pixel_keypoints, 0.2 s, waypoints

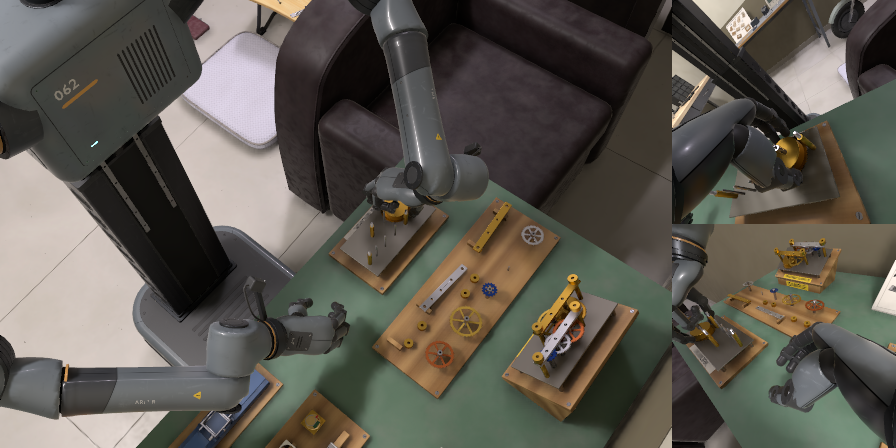R -26 147 1168, 12 -25 96, 96 29 -4, 30, tips 17 23 123, 26 70 125, 6 70 125, -15 71 121. L 114 -37 1265, 1 47 88, 90 39 -22, 50, tips 17 -13 124, 27 -80 125, 6 -80 125, -13 -40 66. Base. Camera 1158, -7 -47 -88

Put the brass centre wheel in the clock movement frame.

R473666500469617500499631500t500500500i500500500m500499500r500500500 L563408483578472484541450485t500500500i500500500m500500500r500500500 B500500500
